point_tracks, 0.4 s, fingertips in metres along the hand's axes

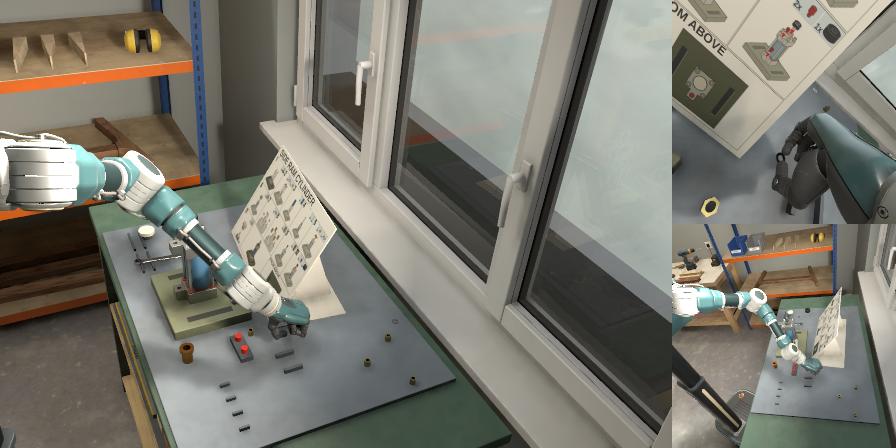R -108 263 1594, -4 83 56, 89 -23 40, 3, tips 18 33 107, 19 58 109, 7 44 68, -10 40 60, -21 40 54. Base. Camera 1920, 6 -83 -56
0: (289.1, 296.0, 1.527)
1: (284.7, 336.6, 1.590)
2: (293.6, 333.8, 1.599)
3 thumb: (0.018, 0.033, 0.107)
4 index: (0.019, 0.058, 0.109)
5 middle: (0.007, 0.044, 0.068)
6 ring: (-0.010, 0.040, 0.060)
7 little: (-0.021, 0.040, 0.054)
base: (0.000, 0.000, 0.000)

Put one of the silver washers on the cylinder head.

0: (289.5, 294.9, 1.526)
1: (285.5, 335.4, 1.589)
2: (293.3, 332.9, 1.597)
3 thumb: (0.018, 0.035, 0.106)
4 index: (0.019, 0.053, 0.107)
5 middle: (0.007, 0.044, 0.066)
6 ring: (-0.011, 0.042, 0.059)
7 little: (-0.021, 0.041, 0.054)
